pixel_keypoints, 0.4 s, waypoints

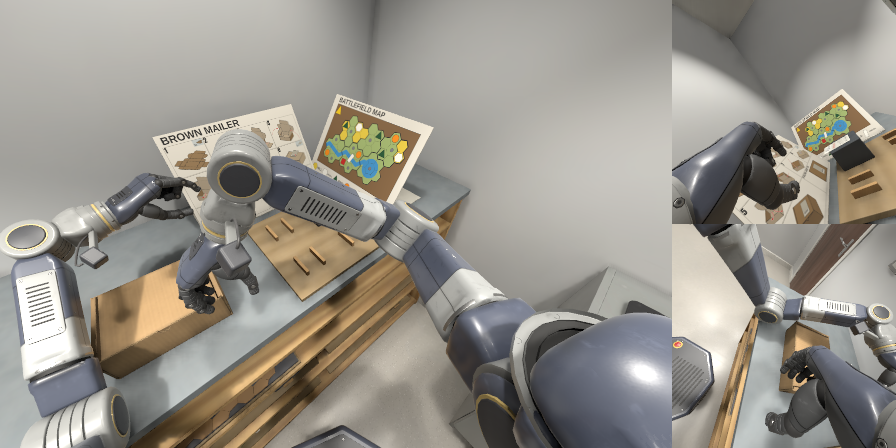R -177 122 407, 17 69 71, -94 32 -9, 60, tips 15 9 124, 21 84 126, 4 84 125, -13 85 122, -28 87 109. L -329 -55 552, 49 3 87, -39 90 19, 25, tips 15 -19 124, 15 -74 125, 6 -44 75, -10 -40 66, -21 -39 60. Base. Head -19 43. Camera 1379, 0 -73 -68

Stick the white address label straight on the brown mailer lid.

R352543498418594499370620498t500500500i500500500m500500500r500501500 L290451498352478500358447497t500500500i500500500m500500500r500500500l499500500 B505494480 E501500
